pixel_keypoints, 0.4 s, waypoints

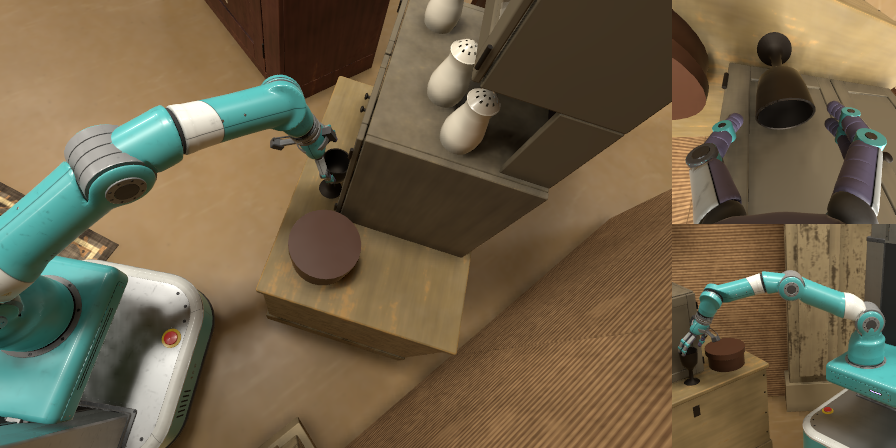R -12 -143 798, 34 24 91, -4 -96 26, 82, tips 0 -49 122, 10 48 123, -10 48 123. Camera 823, 12 -38 -92

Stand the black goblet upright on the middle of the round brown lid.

R478379551498439548497388541t500511501i500488500m500488500
